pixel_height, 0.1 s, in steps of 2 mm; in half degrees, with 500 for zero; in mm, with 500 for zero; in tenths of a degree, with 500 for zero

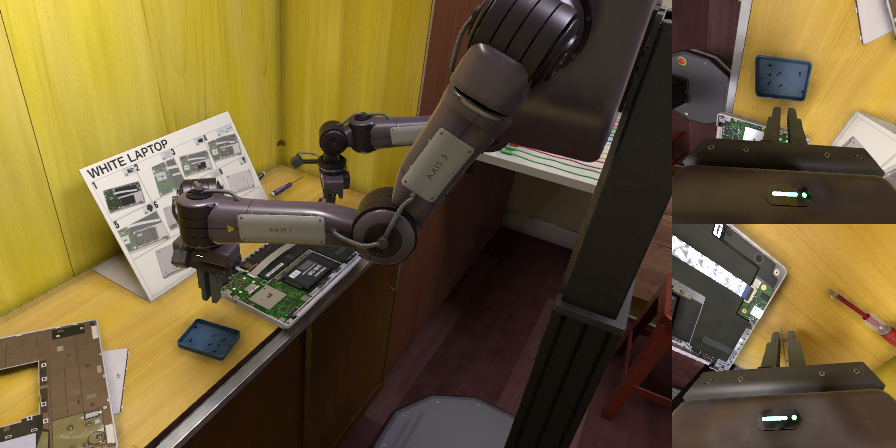R 20 694 1147, 1 100 0, -12 0 99, 10. L -203 649 757, 0 100 0, -95 0 31, 9. Base. Camera 1501, 3 54 84, 100 -5 0

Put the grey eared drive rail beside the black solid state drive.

R329214400 L210293426500500500501 B500500500
